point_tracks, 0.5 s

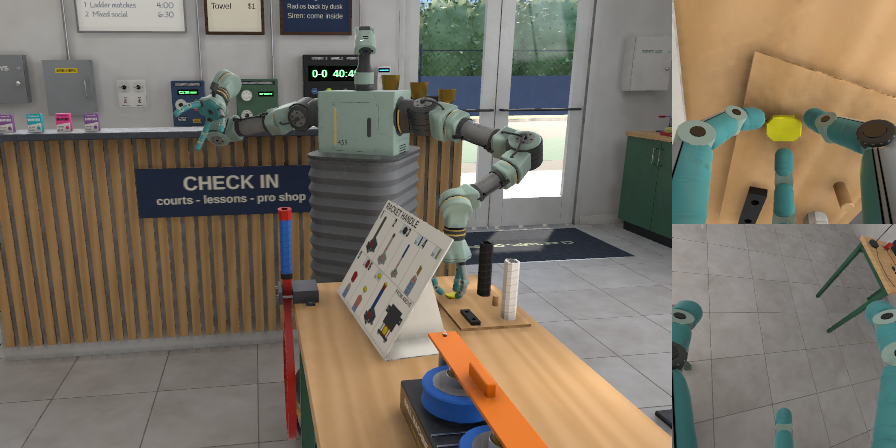R -428 -293 1779, -26 76 -59, -92 -2 38, 142, tips 0 -82 147, 71 41 147, -71 41 147. L 318 182 1566, 1 97 25, 56 -21 80, 40, tips 0 28 147, 24 -14 147, -24 -14 147. Base. Camera 598, -1 -97 -25
0: (212.7, 104.7, 1.850)
1: (219.7, 128.0, 1.748)
2: (176.6, 130.4, 1.810)
3: (0.000, -0.082, 0.147)
4: (0.071, 0.041, 0.147)
5: (-0.071, 0.041, 0.147)
10: (452.6, 247.3, 1.535)
11: (454.9, 285.8, 1.589)
12: (446.3, 292.5, 1.542)
13: (0.000, 0.028, 0.147)
14: (0.024, -0.014, 0.147)
15: (-0.024, -0.014, 0.147)
base: (0.000, 0.000, 0.000)

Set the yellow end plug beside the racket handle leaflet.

0: (212.8, 104.7, 1.850)
1: (219.8, 128.0, 1.748)
2: (176.7, 130.4, 1.810)
10: (451.9, 249.5, 1.538)
11: (453.7, 288.6, 1.587)
12: (446.4, 294.1, 1.547)
13: (0.000, 0.023, 0.147)
14: (0.020, -0.012, 0.147)
15: (-0.020, -0.011, 0.147)
